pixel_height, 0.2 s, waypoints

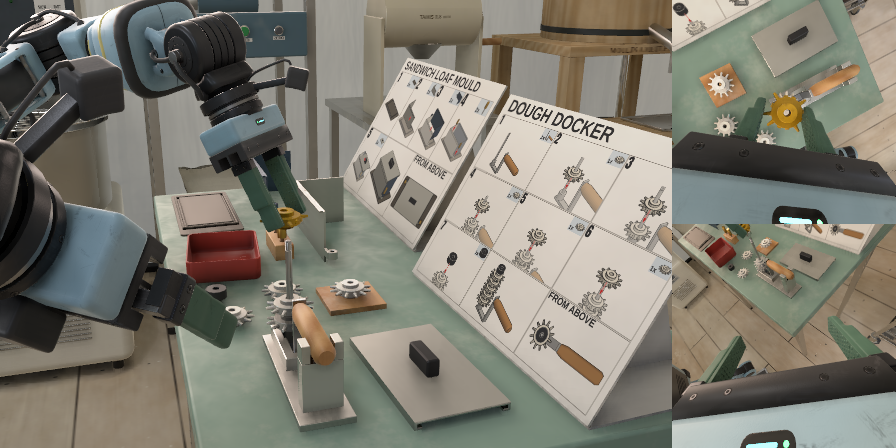R -127 199 412, 25 65 71, 93 5 -37, 110. L -63 265 803, 42 89 -18, -39 0 -92, 48. Camera 434, 0 33 94, 100 1 0

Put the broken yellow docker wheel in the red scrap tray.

R135306235 L271210159500491500491
